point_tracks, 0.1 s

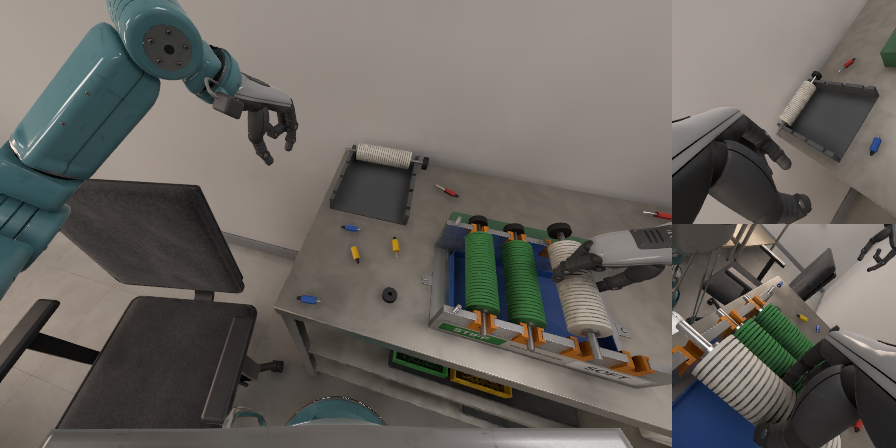R 403 95 428, 0 62 79, -96 -23 18, 28, tips 15 17 124, 15 75 125, 6 45 62. L -101 -129 452, 0 62 78, -60 63 -50, 19, tips 15 -23 124, 15 -70 126, 6 -43 75. Base. Head 0 52. Camera 1358, 0 -62 -78
0: (646.3, 239.0, 0.334)
1: (594.1, 284.1, 0.424)
2: (561.6, 276.4, 0.432)
3: (0.015, 0.017, 0.124)
4: (0.015, 0.075, 0.125)
5: (0.006, 0.045, 0.062)
10: (262.3, 76.7, 0.358)
11: (269.5, 155.2, 0.443)
12: (285.3, 144.3, 0.462)
13: (0.015, -0.023, 0.124)
14: (0.015, -0.070, 0.126)
15: (0.006, -0.043, 0.075)
base: (0.000, 0.000, 0.000)
head: (-0.002, 0.901)

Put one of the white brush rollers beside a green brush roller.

0: (644.0, 239.4, 0.335)
1: (587.1, 283.1, 0.426)
2: (565.0, 277.9, 0.432)
3: (0.016, 0.036, 0.120)
4: (0.017, 0.056, 0.121)
10: (262.1, 76.7, 0.358)
11: (269.3, 155.2, 0.442)
12: (285.2, 144.3, 0.462)
13: (0.015, -0.022, 0.124)
